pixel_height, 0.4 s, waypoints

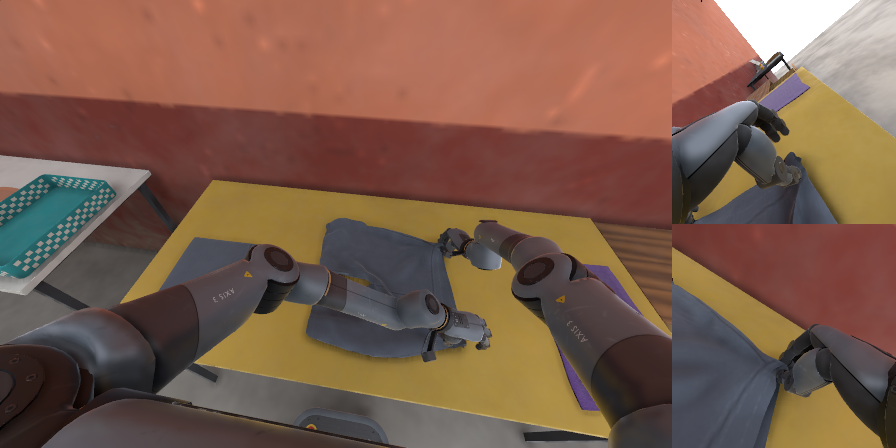R 389 739 536, -13 97 22, 13 -21 97, 0, tips 18 46 120, 25 59 124, 6 57 124, -13 53 121. L 336 697 198, 27 96 -2, -96 27 5, 52, tips 17 -13 123, 27 -81 125, 6 -81 125, -16 -82 121. Base. Head 9 49. Camera 963, 0 75 66, 100 0 0

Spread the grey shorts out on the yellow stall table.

R442246224t503519491i499483493m500492496r500500500 L449329309499490507510t500505500i500495500m500495500r500496500 B500500500 E500500
